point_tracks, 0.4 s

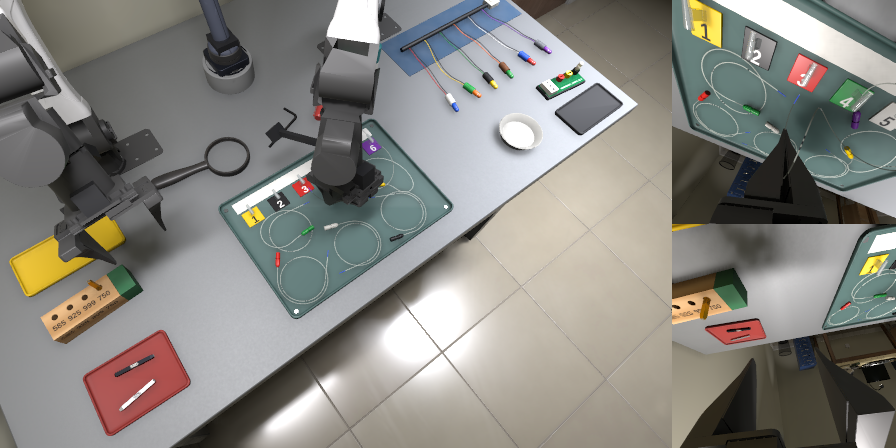R -278 23 591, 39 76 53, 76 -58 28, 75. L -15 -43 742, 6 67 74, 66 -58 48, 0. Camera 700, 6 -41 -91
0: (73.4, 168.0, 0.528)
1: (103.5, 260.1, 0.578)
2: (164.7, 219.3, 0.604)
10: (320.6, 142.5, 0.653)
11: (330.3, 195.2, 0.746)
12: (322.6, 201.6, 0.737)

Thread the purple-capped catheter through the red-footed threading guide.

0: (73.5, 167.9, 0.528)
1: (103.6, 260.0, 0.578)
2: (164.7, 219.3, 0.604)
10: (319.2, 142.0, 0.652)
11: (326.6, 192.8, 0.749)
12: (319.1, 199.3, 0.739)
